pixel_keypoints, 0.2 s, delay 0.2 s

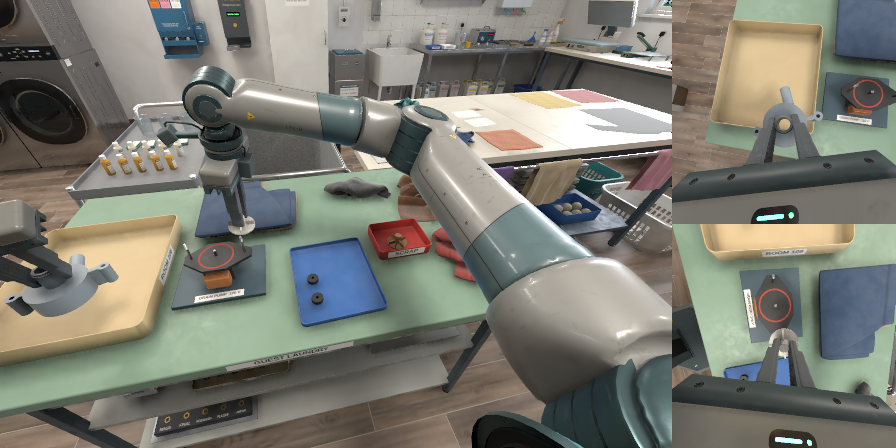R -211 -16 605, -10 68 73, 4 -73 68, 17. L -472 83 453, -20 47 86, 88 -30 37, 29. Base. Head -25 40. Camera 557, 0 -77 -64

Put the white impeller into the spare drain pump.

R351437524368511512372502495 L149530499228567495198581503 B500500500
